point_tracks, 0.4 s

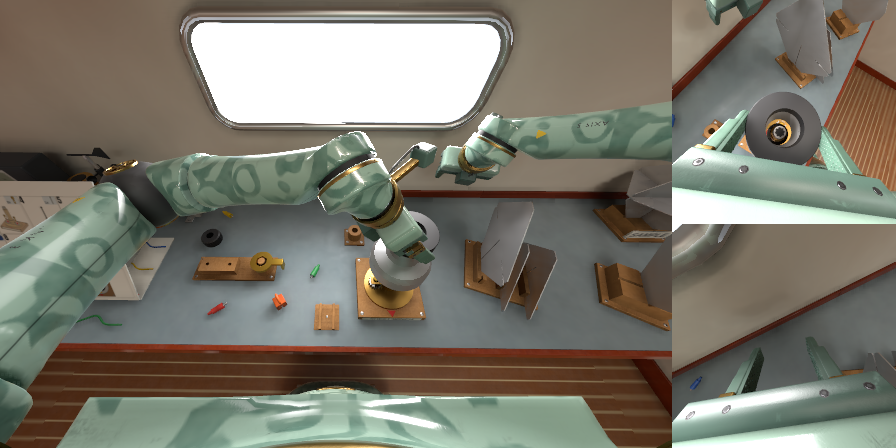R 308 -128 591, 15 7 99, 97 20 -16, 60. L 133 17 398, 58 33 74, 33 74 -59, 92. Base. Head 0 52. Camera 571, 0 -62 -79
0: (472.4, 158.4, 0.473)
1: (436.0, 171.9, 0.598)
2: (467.7, 177.0, 0.585)
10: (380.8, 206.5, 0.309)
11: (427.5, 258.9, 0.366)
12: (394.5, 210.4, 0.431)
base: (0.000, 0.000, 0.000)
head: (-0.002, 0.907)

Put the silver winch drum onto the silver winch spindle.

0: (472.4, 158.4, 0.473)
1: (436.0, 171.9, 0.597)
2: (467.7, 177.0, 0.585)
10: (377.0, 222.5, 0.336)
11: (419.4, 266.4, 0.396)
12: (392.1, 223.8, 0.455)
head: (0.001, 0.907)
